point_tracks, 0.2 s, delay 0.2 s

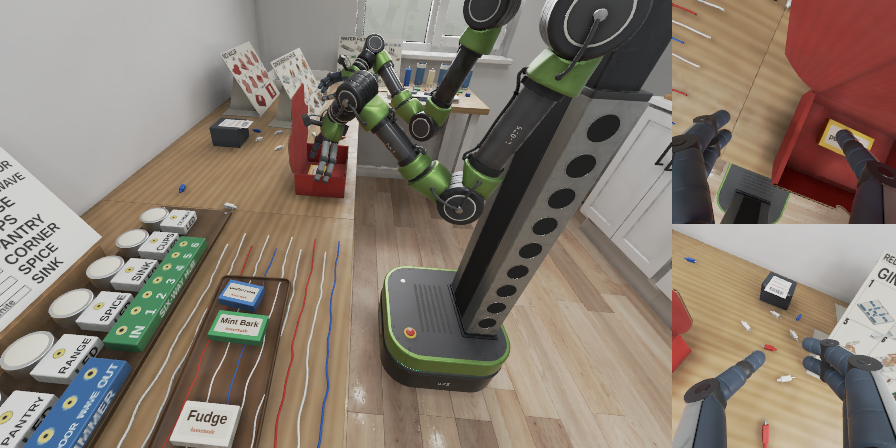R -45 -500 1141, -87 37 33, -18 -85 50, 40, tips 0 -29 146, 12 28 147, -12 28 146. L -53 -165 840, -37 77 52, -24 -62 74, 116, tips 0 67 145, 12 -66 146, -12 -66 146. Base. Camera 506, 4 -79 -62
0: (351.1, 74.7, 1.101)
1: (324.6, 96.7, 1.126)
2: (322.1, 86.7, 1.156)
3: (0.000, -0.029, 0.146)
4: (0.012, 0.028, 0.147)
5: (-0.012, 0.028, 0.146)
10: (331.9, 123.7, 0.777)
11: (311.9, 153.0, 0.890)
12: (321.1, 176.3, 0.789)
13: (0.000, 0.067, 0.145)
14: (0.012, -0.066, 0.146)
15: (-0.012, -0.066, 0.146)
base: (0.000, 0.000, 0.000)

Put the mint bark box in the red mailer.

0: (351.1, 74.6, 1.101)
1: (324.6, 96.7, 1.126)
2: (322.1, 86.7, 1.156)
10: (327.9, 142.1, 0.660)
11: (292.4, 175.9, 0.745)
12: (325.8, 204.7, 0.671)
13: (0.000, 0.066, 0.145)
base: (0.000, 0.000, -0.001)
